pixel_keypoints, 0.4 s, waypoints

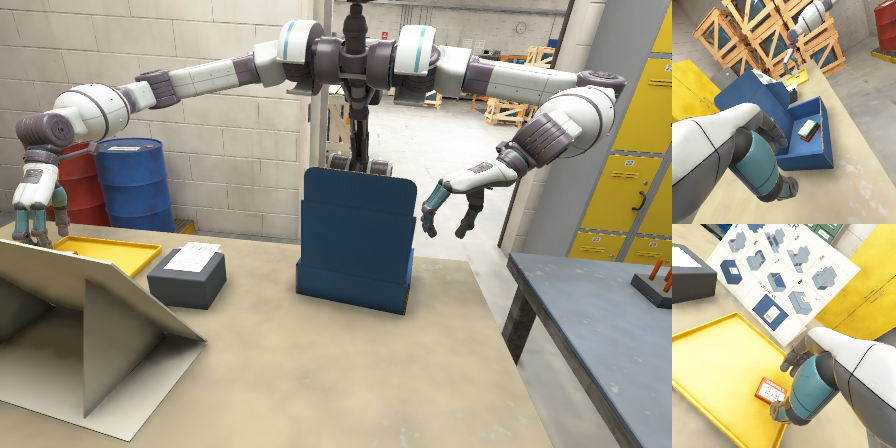R -664 31 834, -5 90 43, 10 44 -89, 55, tips 21 21 153, 30 95 155, 6 96 155. L 240 9 774, -24 89 39, 95 13 28, 56, tips 21 -20 153, 30 -96 155, 6 -96 155. Base. Camera 498, 6 -90 -44

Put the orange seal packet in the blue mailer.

R208473521231531515213552524t499500500i500501500m500500500 L629427499623508500593501500t500500499i500499500m500500500 B500500500
